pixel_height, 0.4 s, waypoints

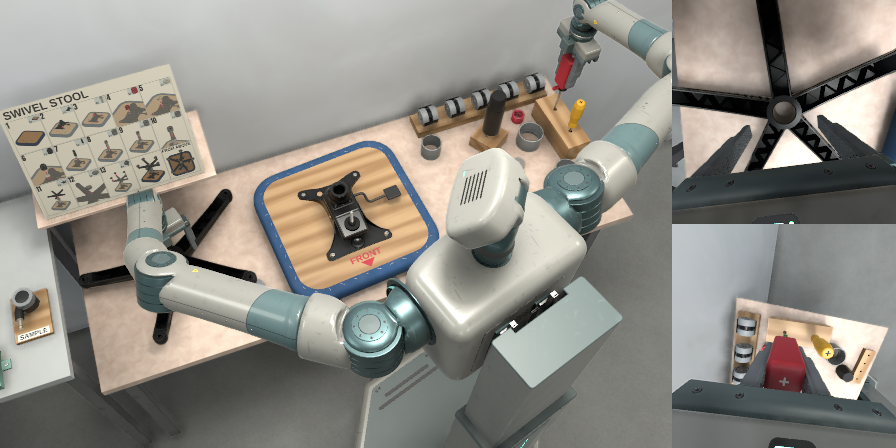R 569 1573 1343, -1 100 0, 37 1 -93, 42. L -500 1693 870, 0 100 0, 81 0 58, 122. Base. Camera 1784, -3 87 49, 100 4 0

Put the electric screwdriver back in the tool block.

R561086170500500500490 L170257091500500500500 B500500500
